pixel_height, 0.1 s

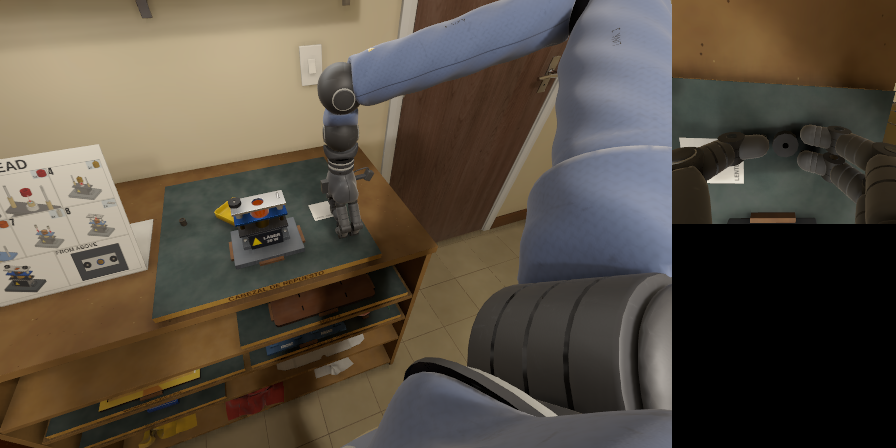R 14 563 566, 2 100 -5, 33 -5 -94, 31, tips 0 -27 159, 15 26 160, -15 26 160. Base. Camera 588, 0 70 71, 100 0 0

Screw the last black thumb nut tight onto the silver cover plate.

R341225024500500500501t500500500i500501500m500501500 B500500500
